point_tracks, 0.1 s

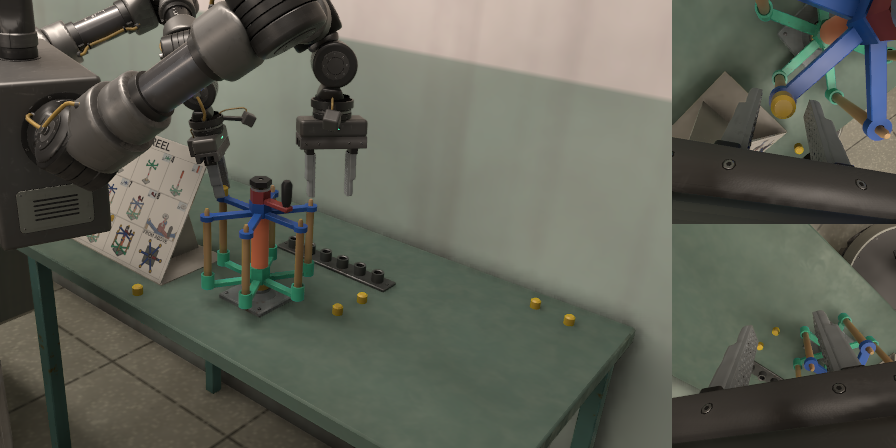R -11 -60 1212, -3 95 32, -97 4 -23, 54. L -238 -76 1497, 15 91 39, -6 40 -91, 42. Base. Camera 766, 6 -91 -40
0: (330.9, 117.0, 1.173)
1: (349.9, 186.9, 1.220)
2: (307.2, 188.3, 1.204)
10: (208.0, 131.5, 1.450)
11: (217.6, 192.0, 1.468)
12: (223.8, 181.5, 1.525)
base: (0.000, 0.000, 0.000)

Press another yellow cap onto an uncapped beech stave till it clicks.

0: (331.1, 117.3, 1.174)
1: (350.0, 187.2, 1.221)
2: (307.4, 188.5, 1.204)
10: (207.7, 130.5, 1.450)
11: (217.2, 191.1, 1.468)
12: (223.4, 180.7, 1.524)
